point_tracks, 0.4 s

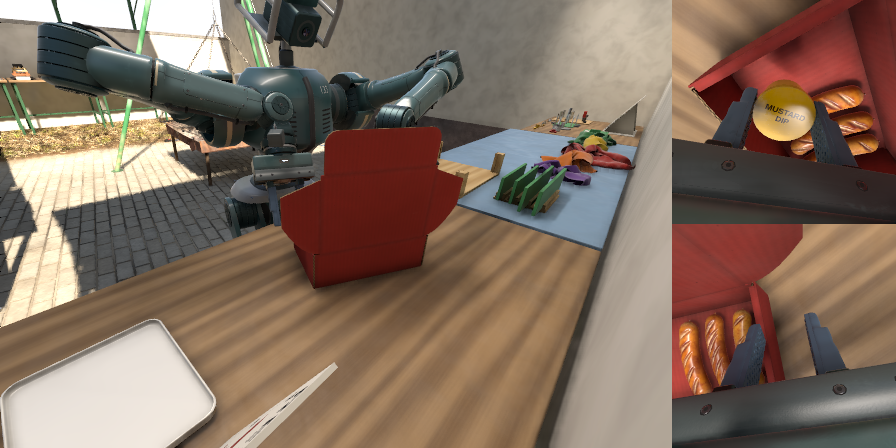R -89 -11 593, 14 99 -1, -94 13 -33, 39. L 111 -20 711, -4 88 47, -35 43 -83, 50. Base. Camera 398, 3 -89 -46
0: (280.1, 156.1, 0.594)
1: (303.7, 215.6, 0.603)
2: (273.6, 219.4, 0.583)
10: (389.1, 163.8, 0.654)
11: (379.5, 220.7, 0.682)
12: (386.0, 208.4, 0.740)
base: (0.000, 0.000, 0.000)

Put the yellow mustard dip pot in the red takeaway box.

0: (280.3, 156.3, 0.594)
1: (303.9, 215.7, 0.603)
2: (273.8, 219.6, 0.583)
10: (385.3, 193.5, 0.686)
11: (376.6, 246.6, 0.713)
12: (382.4, 233.5, 0.769)
